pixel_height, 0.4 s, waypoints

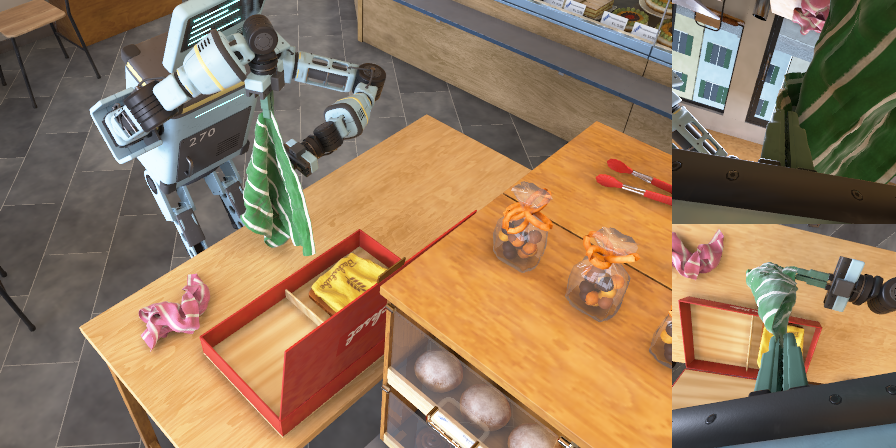R -186 922 1361, 0 100 0, 39 0 92, 2. L -201 1179 1422, -74 17 -65, 67 10 -74, 2. Base. Camera 1433, -1 69 72, 100 2 0

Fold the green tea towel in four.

R268111511500500500503 L272175254500500500503 B500500500
